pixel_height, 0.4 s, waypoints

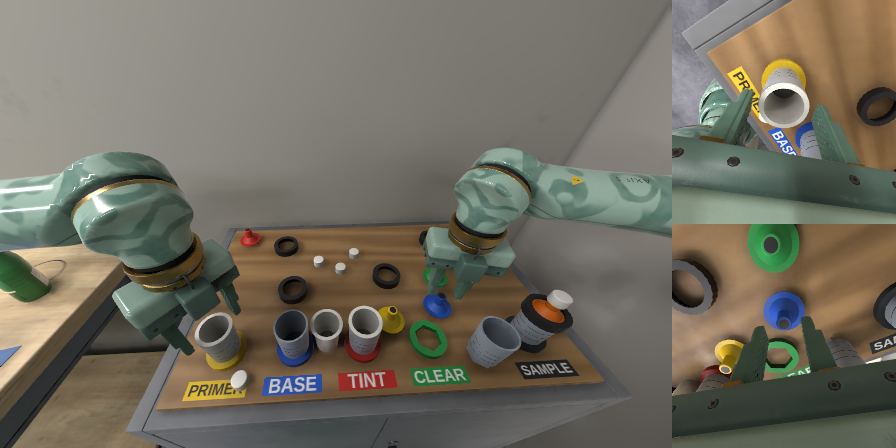R 199 344 248, 0 100 0, 98 0 -20, 35. L -184 319 168, -1 100 -1, 60 1 80, 63. Base. Camera 418, 0 62 79, 100 0 0

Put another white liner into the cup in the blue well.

L312310110500483499500
